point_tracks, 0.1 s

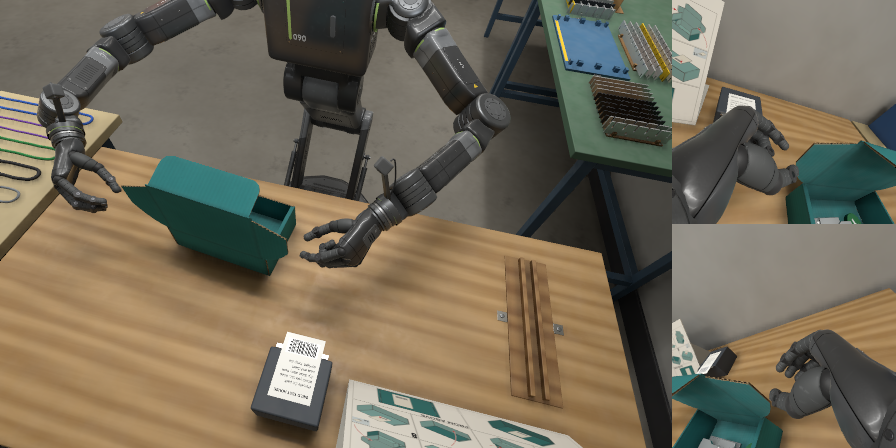R -464 -60 730, 81 56 18, -39 74 -55, 23, tips 15 28 124, 21 66 125, 4 66 125, -12 66 122, -28 68 109. L -52 41 685, -92 13 38, 12 -81 57, 12, tips 15 -28 124, 15 -66 126, 6 -43 74, -10 -40 66, -21 -39 60. Base. Camera 762, 5 -57 -82
0: (49.6, 158.6, 0.709)
1: (113.7, 186.2, 0.742)
2: (98.1, 201.0, 0.719)
3: (0.015, 0.028, 0.124)
4: (0.021, 0.066, 0.125)
5: (0.004, 0.066, 0.125)
6: (-0.012, 0.066, 0.122)
7: (-0.028, 0.068, 0.109)
10: (367.6, 237.6, 0.640)
11: (308.8, 237.8, 0.694)
12: (306.1, 251.9, 0.676)
13: (0.015, -0.028, 0.124)
14: (0.015, -0.066, 0.126)
15: (0.006, -0.043, 0.074)
16: (-0.010, -0.040, 0.066)
17: (-0.021, -0.039, 0.060)
base: (0.000, 0.000, 0.000)

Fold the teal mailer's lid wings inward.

0: (52.6, 157.6, 0.711)
1: (116.0, 185.6, 0.743)
2: (100.3, 200.3, 0.720)
10: (364.9, 238.8, 0.639)
11: (306.4, 238.2, 0.693)
12: (303.4, 252.2, 0.675)
13: (0.015, -0.028, 0.125)
14: (0.015, -0.066, 0.125)
15: (0.006, -0.043, 0.075)
